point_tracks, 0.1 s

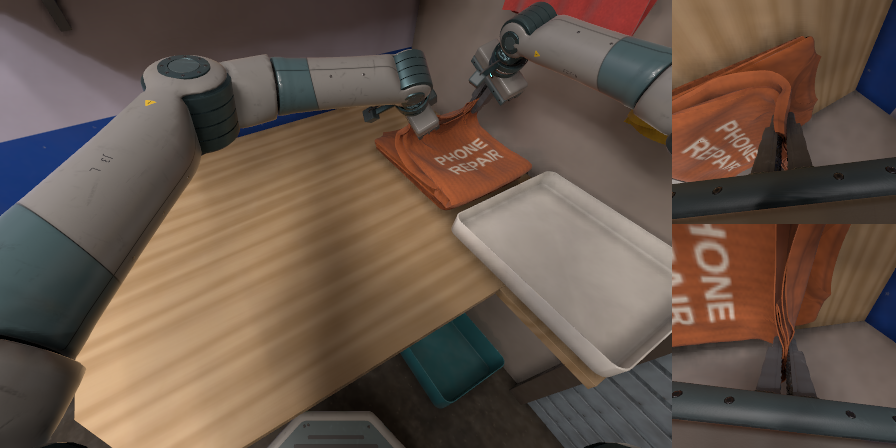R 375 -319 794, 9 13 99, -45 -88 16, 7. L 208 -245 743, 33 0 94, -45 -88 16, 7. Base. Head 0 50. Camera 1349, 0 -64 -77
0: (493.5, 77.2, 0.676)
1: (476.7, 108.8, 0.792)
2: (471.4, 100.6, 0.796)
10: (413.5, 108.3, 0.630)
11: (414.8, 121.5, 0.745)
12: (420.2, 130.5, 0.740)
base: (0.000, 0.000, 0.000)
head: (0.000, 0.873)

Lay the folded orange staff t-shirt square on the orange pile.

0: (492.8, 78.0, 0.679)
1: (475.7, 109.1, 0.795)
2: (470.9, 101.5, 0.799)
10: (413.7, 108.5, 0.631)
11: (414.8, 122.0, 0.747)
12: (419.8, 130.1, 0.743)
